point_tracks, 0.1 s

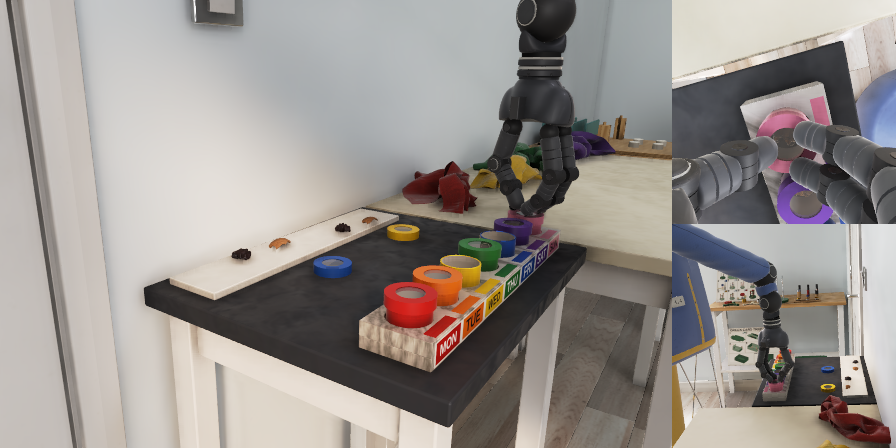R 287 -37 829, -1 96 28, 58 23 -78, 10, tips 0 -16 175, 15 17 177, -15 15 177. Camera 274, 1 -96 -28
0: (533.5, 117.7, 0.795)
1: (516.7, 196.4, 0.841)
2: (533.5, 200.3, 0.817)
3: (0.000, -0.016, 0.175)
4: (0.015, 0.017, 0.177)
5: (-0.015, 0.015, 0.177)

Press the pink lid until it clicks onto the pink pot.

0: (533.0, 123.3, 0.797)
1: (515.4, 201.4, 0.843)
2: (533.8, 205.9, 0.818)
3: (0.000, -0.018, 0.176)
4: (0.015, 0.017, 0.178)
5: (-0.015, 0.018, 0.178)
